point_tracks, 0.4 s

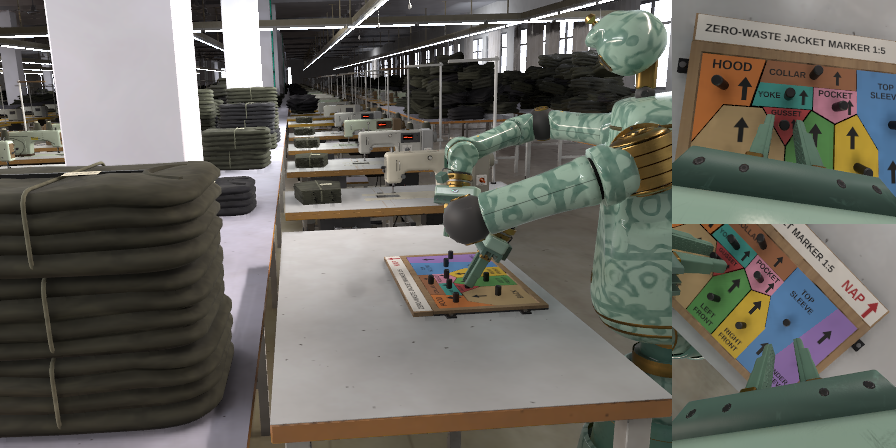R 307 23 1635, -11 99 -5, -88 -7 47, 28. L 310 128 1452, -45 86 23, 7 -22 97, 28. Base. Camera 491, -3 -97 -23
0: (457.2, 186.1, 1.641)
1: (461.6, 232.3, 1.623)
2: (444.0, 231.0, 1.646)
10: (494.9, 233.8, 1.425)
11: (467.3, 275.1, 1.476)
12: (470.0, 281.4, 1.429)
base: (0.000, 0.000, 0.000)

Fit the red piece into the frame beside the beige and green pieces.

0: (457.2, 186.1, 1.641)
1: (461.6, 232.4, 1.624)
2: (444.0, 231.0, 1.646)
10: (494.8, 231.6, 1.424)
11: (467.1, 273.0, 1.475)
12: (469.9, 279.2, 1.428)
